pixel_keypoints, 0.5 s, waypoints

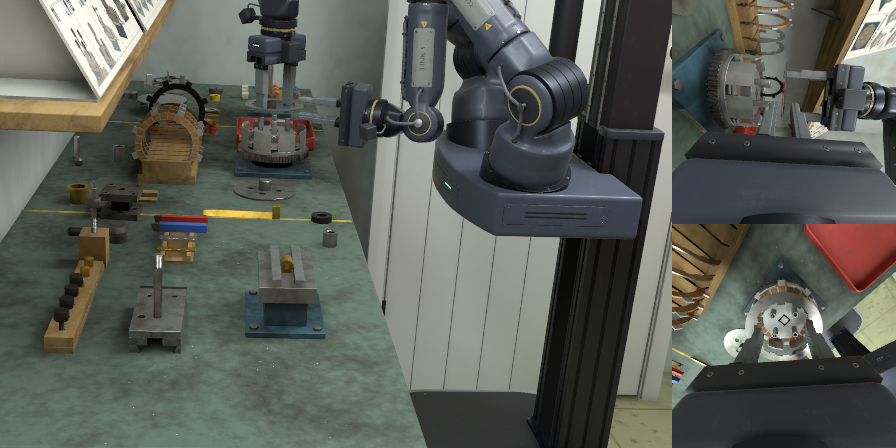R -114 -231 1793, -7 94 33, 63 -22 74, 60. L -57 -214 1781, -96 -15 25, 7 -94 -32, 18. Base. Camera 507, 7 -94 -33

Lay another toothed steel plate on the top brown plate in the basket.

R441234504423334503453326505 L544341496 B500500500
